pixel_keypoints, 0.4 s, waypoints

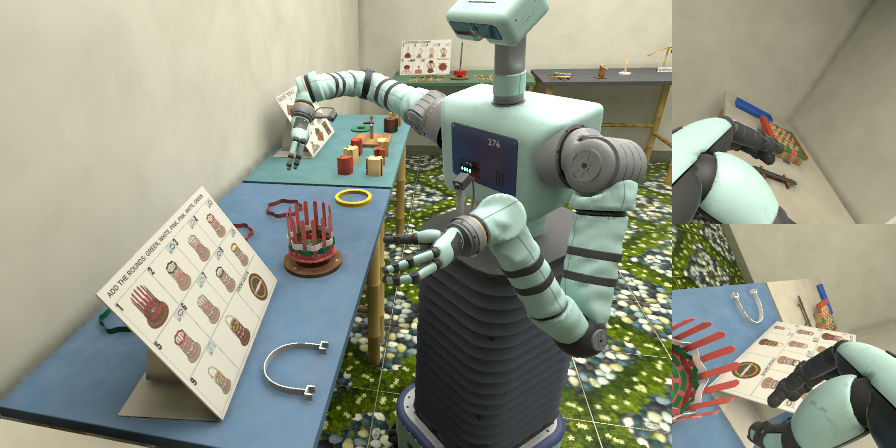R -106 -158 1146, -26 89 39, -5 39 -92, 26, tips 17 24 105, 17 53 105, 3 73 105. L 79 46 660, -98 13 17, 10 -43 90, 81, tips 13 10 103, 18 -89 104, 3 -89 105. Base. Camera 641, -5 -89 -46

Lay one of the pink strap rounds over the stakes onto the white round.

R427347591417402590409408588t500500500i500500500m500500500 L634531500 B500500500
